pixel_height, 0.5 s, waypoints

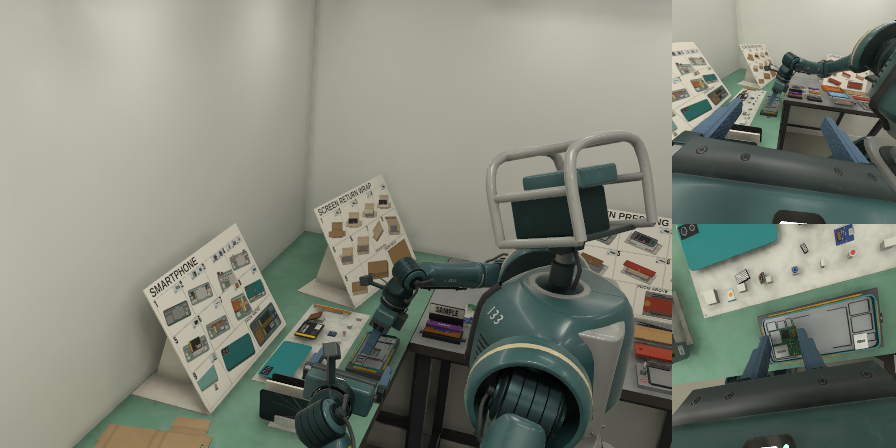R 132 873 1465, -35 94 4, 32 8 94, 37. L 72 681 1076, 27 10 96, 96 10 -28, 110. Base. Camera 936, 2 36 93, 100 -6 0

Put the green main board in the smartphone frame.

R372352051499500500496 L353363255 B500500500
